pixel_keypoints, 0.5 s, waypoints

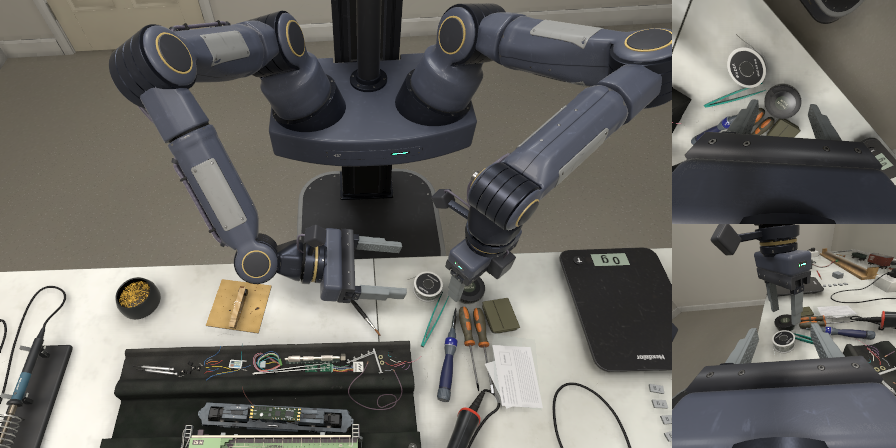R 97 74 759, 99 9 14, 1 81 -59, 76. L 230 94 787, 5 58 81, 78 -53 33, 72. Camera 747, -5 -58 -81

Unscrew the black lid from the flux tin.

R486557500 L645530516648565514612611514
